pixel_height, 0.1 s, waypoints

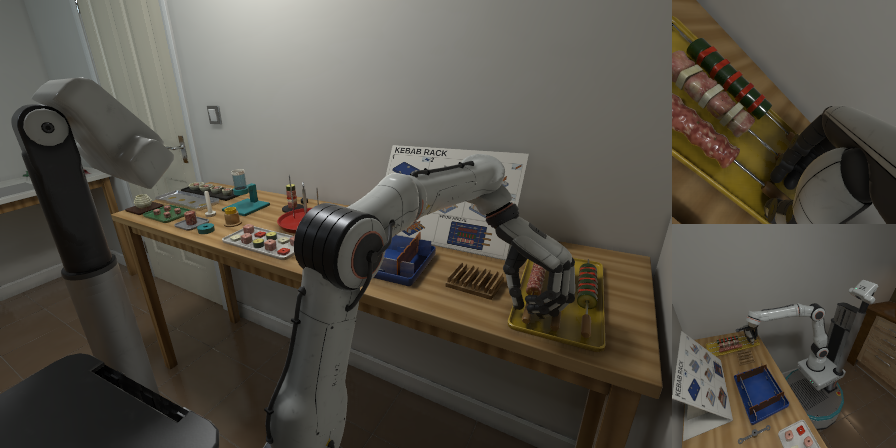R 386 494 686, -8 99 -12, 87 1 -49, 21, tips 20 40 176, 30 81 178, 6 84 178, -16 65 162, -29 59 138. Base. Camera 529, -3 38 92, 100 7 0

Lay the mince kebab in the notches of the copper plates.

R533308024501499500499t500500500i500500500m500501499r501500501l499500500 B500500500
